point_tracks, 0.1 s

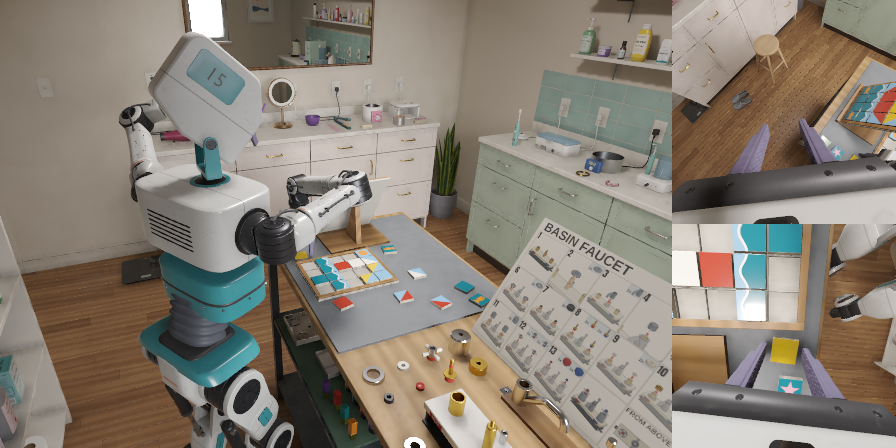R -126 101 1624, 0 90 44, -96 12 -25, 64. L -324 -305 1671, 17 57 80, 93 17 -32, 55. Base. Camera 850, 1 -89 -45
0: (298.5, 221.2, 1.571)
1: (311.1, 249.9, 1.635)
2: (287.8, 253.2, 1.613)
10: (234.7, 114.6, 1.575)
11: (255.2, 140.7, 1.659)
12: (237.3, 138.4, 1.683)
base: (0.000, 0.000, 0.000)

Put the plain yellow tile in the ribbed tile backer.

0: (298.5, 221.7, 1.572)
1: (311.1, 250.4, 1.636)
2: (287.8, 253.7, 1.614)
